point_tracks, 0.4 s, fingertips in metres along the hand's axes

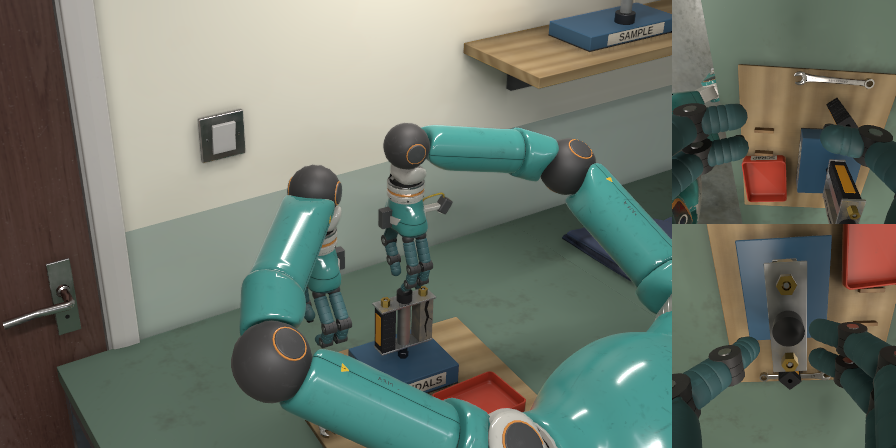R 113 85 1639, 1 88 48, 45 42 -79, 34, tips 0 -26 146, 12 25 147, -12 25 147. L -26 160 1461, 1 88 48, -44 -43 79, 45, tips 0 32 129, 12 -30 131, -12 -30 131. Base. Camera 1962, -1 -87 -49
0: (404.2, 210.1, 1.582)
1: (394.8, 266.3, 1.660)
2: (411.1, 281.3, 1.618)
3 thumb: (0.000, -0.026, 0.146)
4 index: (0.012, 0.025, 0.147)
5 middle: (-0.012, 0.025, 0.147)
10: (315.8, 261.3, 1.403)
11: (308.5, 319.4, 1.486)
12: (327.1, 341.9, 1.435)
13 thumb: (0.000, 0.032, 0.129)
14 index: (0.012, -0.030, 0.131)
15 middle: (-0.012, -0.030, 0.131)
base: (0.000, 0.000, 0.000)

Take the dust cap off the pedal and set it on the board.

0: (404.8, 222.6, 1.591)
1: (396.5, 278.8, 1.667)
2: (410.5, 292.1, 1.630)
3 thumb: (0.000, -0.021, 0.145)
4 index: (0.012, 0.021, 0.146)
5 middle: (-0.012, 0.021, 0.146)
10: (315.8, 261.3, 1.403)
11: (308.5, 319.4, 1.487)
12: (327.1, 342.0, 1.435)
14 index: (0.012, -0.031, 0.131)
15 middle: (-0.012, -0.031, 0.131)
